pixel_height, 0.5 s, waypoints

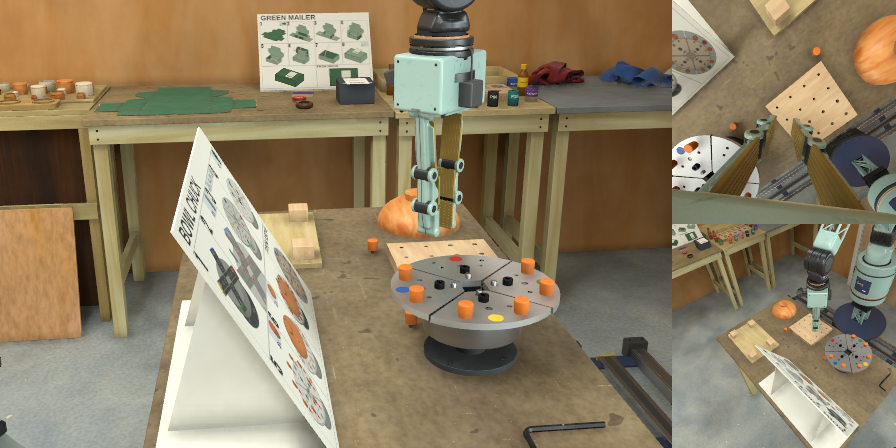R 148 387 1120, 1 100 -1, 65 0 76, 32. Base. Camera 507, 0 34 94, 100 1 0

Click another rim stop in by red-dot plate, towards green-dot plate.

R374215070501467501500 B500500500
